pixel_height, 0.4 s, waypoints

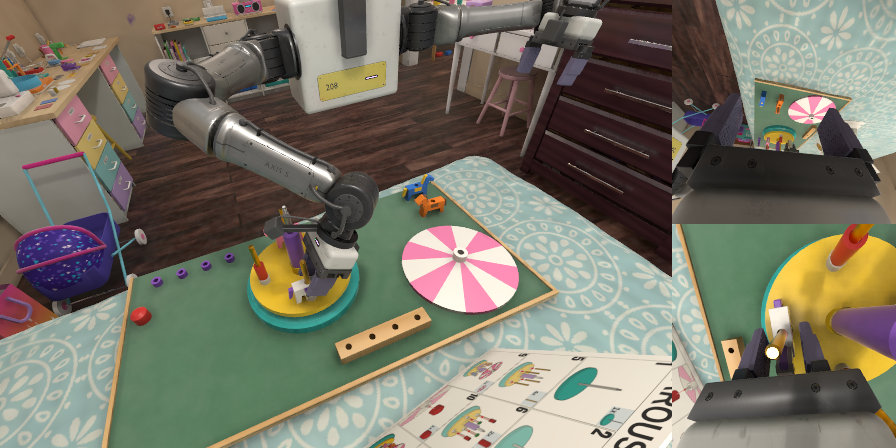R -81 437 326, -46 87 -18, -37 0 93, 37. L 440 252 712, -22 97 -9, 40 0 -92, 94. Base. Camera 542, -6 68 73, 100 9 0

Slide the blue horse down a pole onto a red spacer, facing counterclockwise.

R342250144502501496503 L544071290 B500500500
